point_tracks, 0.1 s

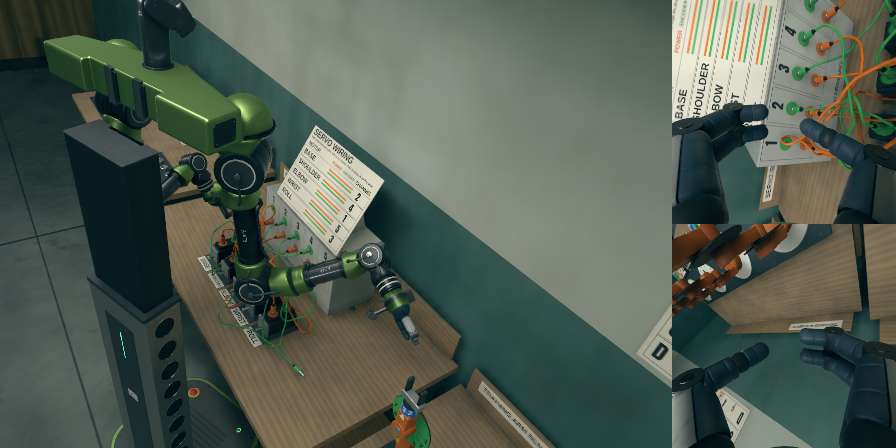R 204 303 1314, 42 88 21, -12 -17 98, 29, tips 0 -24 129, 12 23 131, -12 23 130. L -322 -68 1820, 89 34 31, -42 87 25, 31, tips 0 24 129, 12 -23 131, -12 -23 130. Base. Camera 1359, 11 -80 -59
0: (395.3, 300.4, 1.289)
1: (416.2, 343.5, 1.290)
2: (411.0, 336.0, 1.338)
3: (0.000, -0.024, 0.129)
4: (0.012, 0.023, 0.131)
5: (-0.012, 0.023, 0.130)
10: (213.6, 192.1, 1.783)
11: (243.0, 210.2, 1.827)
12: (248.3, 197.9, 1.814)
13: (0.000, 0.024, 0.129)
14: (0.012, -0.023, 0.131)
15: (-0.012, -0.023, 0.130)
base: (0.000, 0.000, 0.000)

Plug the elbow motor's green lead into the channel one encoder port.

0: (395.4, 300.5, 1.289)
1: (416.2, 343.6, 1.290)
2: (411.1, 336.1, 1.338)
3: (0.000, -0.023, 0.128)
4: (0.012, 0.022, 0.130)
10: (214.7, 182.1, 1.793)
11: (242.6, 199.9, 1.853)
12: (248.7, 189.5, 1.830)
13: (0.000, 0.025, 0.130)
14: (0.012, -0.024, 0.131)
15: (-0.012, -0.024, 0.131)
